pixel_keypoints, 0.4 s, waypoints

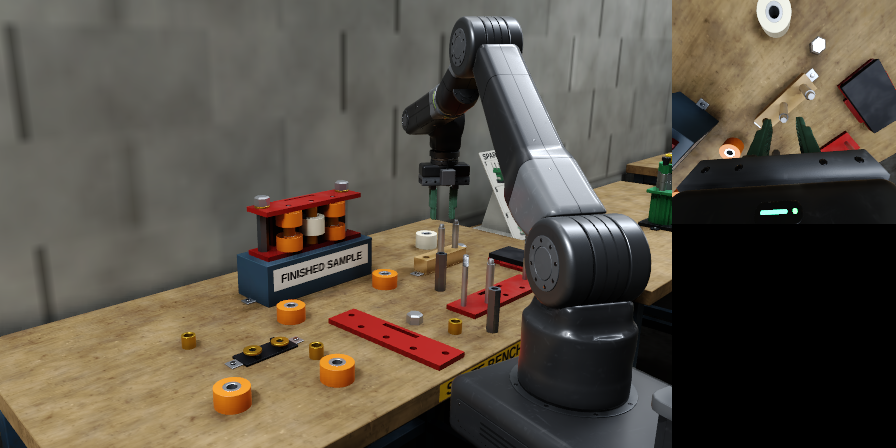R 253 -24 1488, 1 96 27, 100 -3 7, 33. Base. Camera 504, -1 -96 -26

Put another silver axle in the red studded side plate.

R605442509
